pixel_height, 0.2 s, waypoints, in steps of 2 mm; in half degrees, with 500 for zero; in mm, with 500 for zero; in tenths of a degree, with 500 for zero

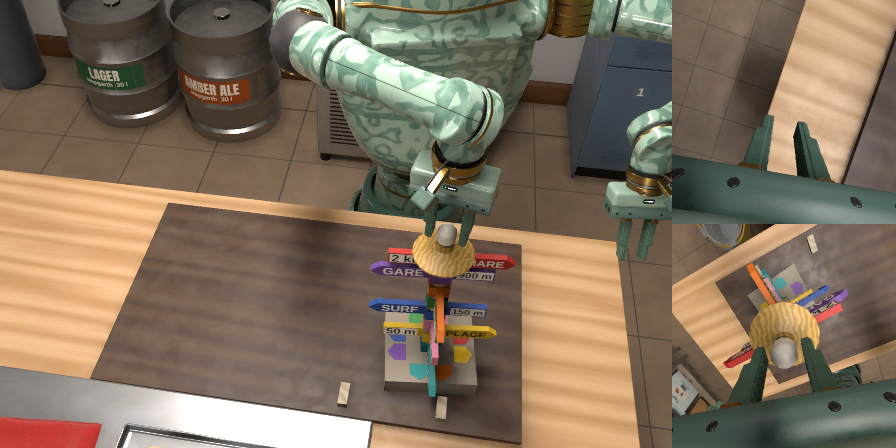R 152 779 699, 0 100 -1, -93 0 37, 38. L 502 974 826, -2 94 -35, -100 0 6, 24. Base. Camera 1890, 0 74 68, 100 1 0

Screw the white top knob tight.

R446230556500466500484 L631250458500500500500 B500500500
